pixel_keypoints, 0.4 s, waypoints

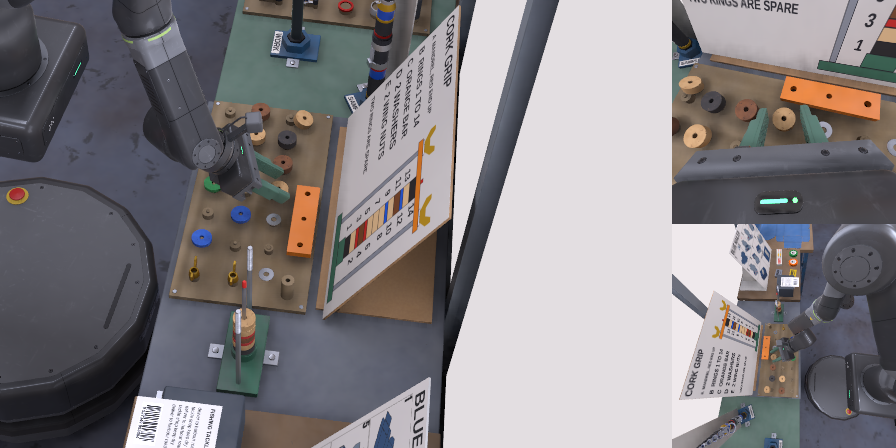R -94 -65 1768, 64 33 69, 22 79 -58, 42. Base. Camera 1402, 7 -61 -79

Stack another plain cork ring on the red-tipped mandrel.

R389403505437423504445467504 B500500500
